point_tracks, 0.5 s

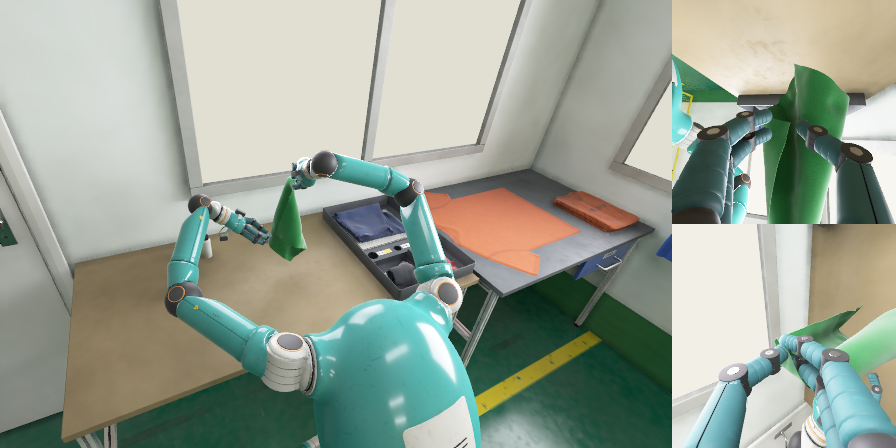R -138 -152 1183, -45 5 89, 22 97 5, 0, tips 0 -1 144, 12 3 146, -12 3 148. L -244 35 1224, 73 39 57, -32 -55 78, 26, tips 0 22 146, 12 -21 147, -12 -21 147. Base. Camera 1727, 8 -83 -55
0: (307.0, 170.5, 1.076)
1: (292.5, 174.3, 1.182)
2: (293.9, 180.2, 1.183)
3: (0.000, -0.001, 0.144)
4: (0.012, 0.003, 0.146)
5: (-0.012, 0.003, 0.148)
10: (232.8, 219.5, 1.155)
11: (262.8, 229.5, 1.242)
12: (265.0, 237.1, 1.206)
13: (0.000, 0.022, 0.146)
14: (0.012, -0.021, 0.147)
15: (-0.012, -0.021, 0.147)
base: (0.000, 0.000, 0.000)

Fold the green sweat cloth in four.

0: (307.1, 170.5, 1.076)
1: (292.6, 174.3, 1.182)
2: (293.9, 180.2, 1.183)
3: (0.000, 0.019, 0.131)
4: (0.012, -0.014, 0.137)
5: (-0.012, -0.018, 0.135)
10: (240.1, 217.3, 1.169)
11: (270.1, 228.6, 1.249)
12: (271.4, 236.3, 1.212)
14: (0.012, -0.021, 0.146)
